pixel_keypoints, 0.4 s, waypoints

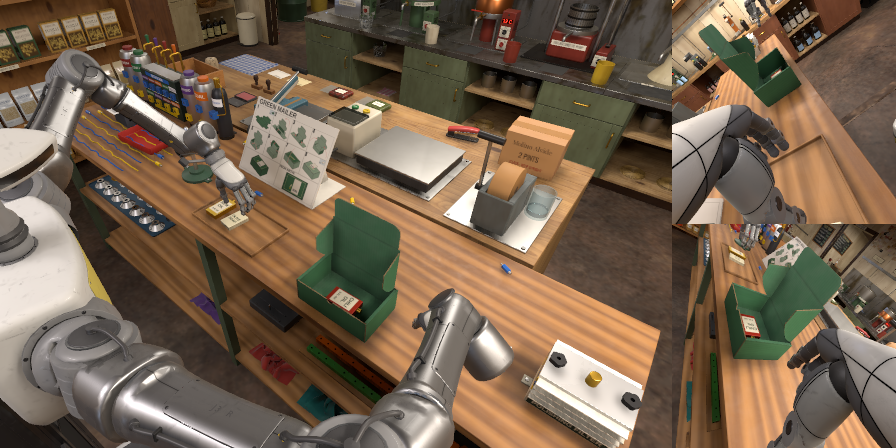R 189 266 861, -2 70 72, -19 -71 68, 74, tips 9 -10 133, 16 112 134, 6 47 80, -11 43 71. L -324 -61 1301, 0 76 66, -83 -36 42, 71, tips 12 -8 134, 25 -95 135, 7 -95 136, -12 -95 131. Base. Camera 935, 0 -76 -65

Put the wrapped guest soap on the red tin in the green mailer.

R599641500595715503581658498t500500500i500500500m500500500r500500500 L384410533384448533398464529t500500500i500500500m500500500 B500500500
